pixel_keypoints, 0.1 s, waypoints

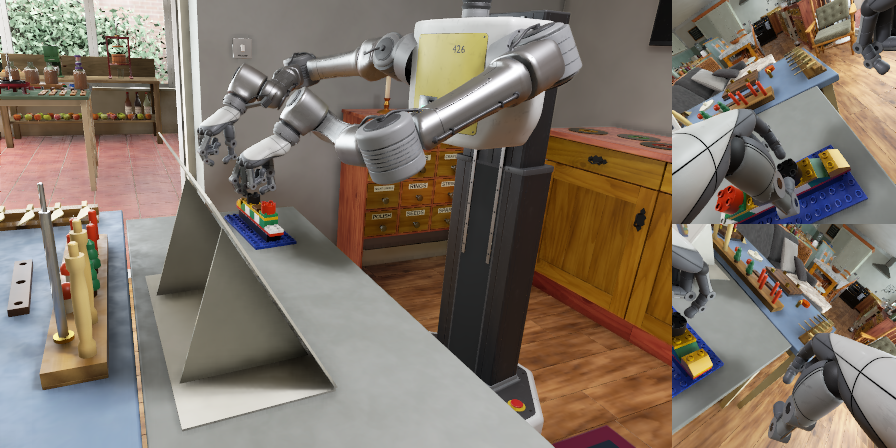R -307 -158 1306, -4 94 33, -72 20 -66, 15, tips 16 29 122, 18 72 123, 7 47 80, -11 44 71. L -193 -71 1174, -12 89 43, 84 -14 52, 15, tips 16 -29 123, 18 -73 124, 7 -47 70, -11 -45 63. Base. Camera 414, 5 -94 -33

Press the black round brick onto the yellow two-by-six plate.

R382340500387408498379409502t500501500i500500500m500500500r500500500 L421373497426445499409448496t500501500i499500500m500500509r500501507 B500501500
